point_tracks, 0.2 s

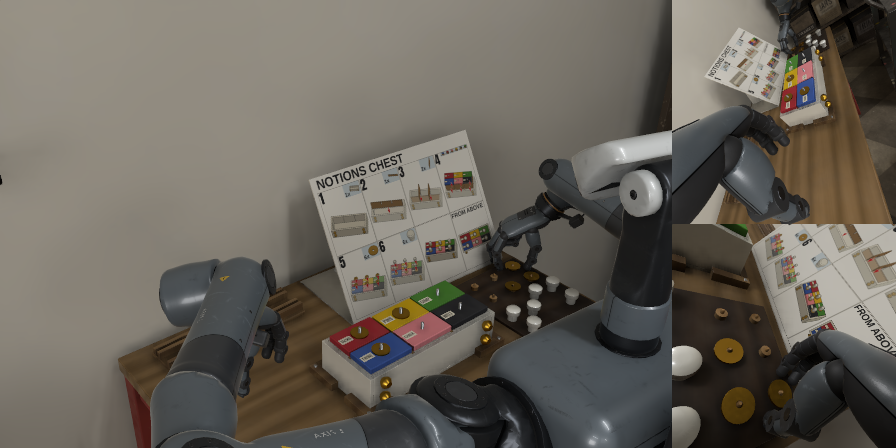R 388 86 1673, 0 87 50, -99 -5 9, 43, tips 17 17 124, 26 77 124, 6 77 125, -13 41 67. L -110 207 1096, 0 86 50, -43 45 -78, 66, tips 17 -6 124, 27 -88 125, 6 -88 125, -13 -40 67. Base. Camera 936, 0 -87 -50
0: (519.2, 214.3, 1.613)
1: (527.3, 263.0, 1.670)
2: (498.0, 261.3, 1.676)
3: (0.017, 0.017, 0.124)
4: (0.026, 0.077, 0.124)
5: (0.006, 0.077, 0.125)
6: (-0.013, 0.041, 0.067)
10: (253.4, 299.5, 1.035)
11: (242.0, 386.1, 1.062)
12: (272.7, 350.1, 1.129)
13: (0.017, -0.006, 0.124)
14: (0.027, -0.088, 0.125)
15: (0.006, -0.088, 0.125)
16: (-0.013, -0.040, 0.067)
base: (0.000, 0.000, 0.000)

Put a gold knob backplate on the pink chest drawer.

0: (519.2, 214.5, 1.613)
1: (526.5, 263.1, 1.671)
2: (498.9, 261.5, 1.676)
3: (0.017, 0.020, 0.124)
4: (0.026, 0.075, 0.124)
5: (0.006, 0.074, 0.125)
10: (253.4, 299.3, 1.035)
11: (241.9, 386.0, 1.062)
12: (272.7, 350.0, 1.129)
14: (0.028, -0.088, 0.125)
